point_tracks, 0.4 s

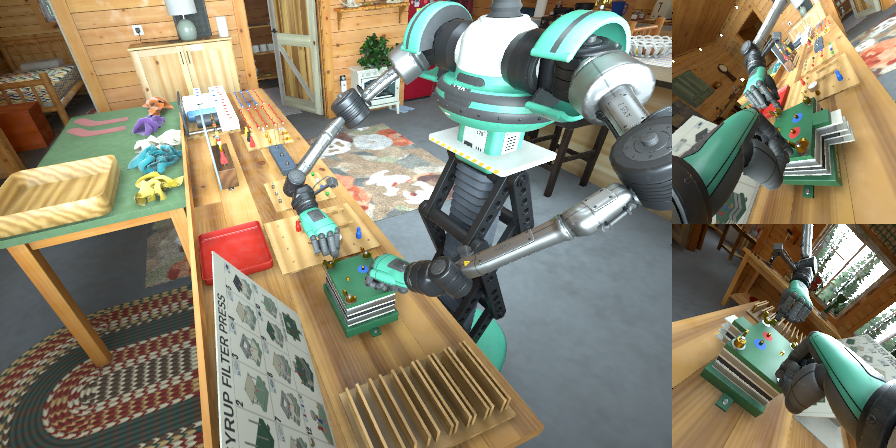R -4 86 919, 23 93 30, 47 17 -87, 0, tips 21 44 80, 18 46 123, 6 43 75, -10 40 66, -22 39 60. L 106 144 828, -19 63 75, 66 65 -38, 0, tips 21 -44 80, 18 -42 122, 7 -44 74, -10 -40 66, -22 -38 60. Base. Camera 719, -5 -81 -58
0: (322.2, 212.9, 0.882)
1: (331.5, 255.7, 0.927)
2: (335.1, 257.6, 0.910)
3: (0.021, 0.044, 0.080)
4: (0.018, 0.046, 0.123)
5: (0.006, 0.043, 0.075)
6: (-0.010, 0.040, 0.066)
7: (-0.022, 0.039, 0.060)
10: (397.7, 256.0, 0.738)
11: (384.0, 288.4, 0.824)
12: (377.9, 282.3, 0.832)
13: (0.021, -0.044, 0.080)
14: (0.018, -0.042, 0.122)
15: (0.007, -0.044, 0.074)
16: (-0.010, -0.040, 0.066)
17: (-0.022, -0.038, 0.060)
base: (0.000, 0.000, 0.000)

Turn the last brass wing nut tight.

0: (321.8, 218.4, 0.864)
1: (331.4, 261.8, 0.909)
2: (335.2, 263.9, 0.891)
3: (0.022, 0.044, 0.080)
4: (0.017, 0.048, 0.125)
5: (0.006, 0.043, 0.074)
10: (398.0, 248.4, 0.758)
11: (384.6, 280.9, 0.844)
12: (378.6, 274.9, 0.852)
13: (0.022, -0.044, 0.080)
14: (0.016, -0.049, 0.125)
16: (-0.010, -0.040, 0.067)
